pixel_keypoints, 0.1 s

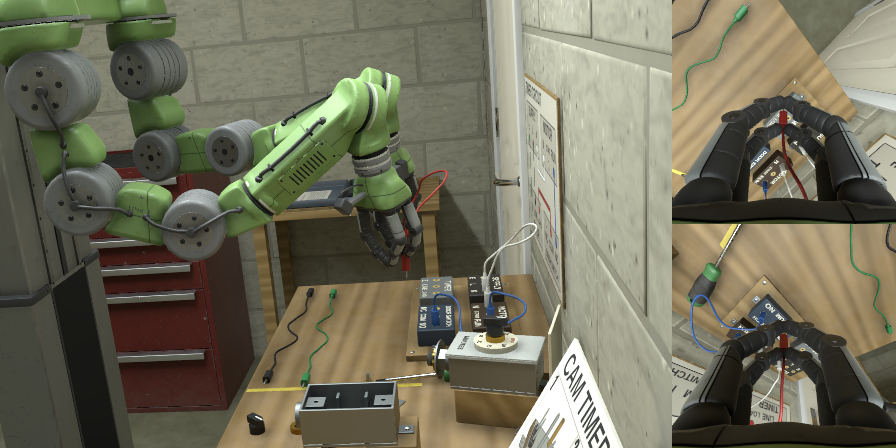R 98 48 1268, 26 89 38, -68 -11 73, 0, tips 18 -5 146, 18 5 147, -18 7 147, -18 -9 147. L 112 -5 1451, 17 86 48, 77 -42 48, 0, tips 18 5 147, 18 -5 147, -18 -9 147, -18 7 146. Base. Camera 544, -10 -96 -25

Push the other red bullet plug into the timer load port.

R554439504578539504569536505t500514493i500479489m500478489r500521489 L557402498572490490565496489t500485492i500523488m500521489r500480489 B500500500
